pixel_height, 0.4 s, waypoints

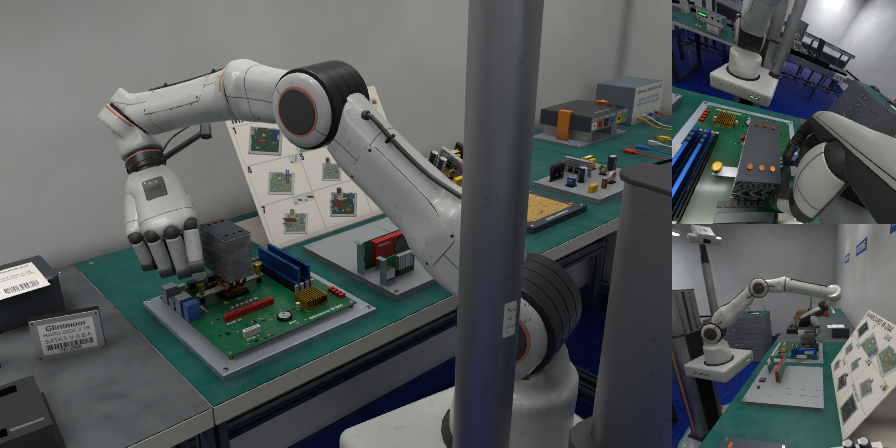R -245 478 966, 19 98 6, 30 0 -96, 8, tips 24 45 154, 25 88 156, 9 61 105, -14 57 94, -30 55 85. Base. Camera 534, -1 38 93, 100 4 0

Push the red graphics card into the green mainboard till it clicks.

R202232132504502505501t500500500i500499500m500500500r500500500l500500500 B500500500
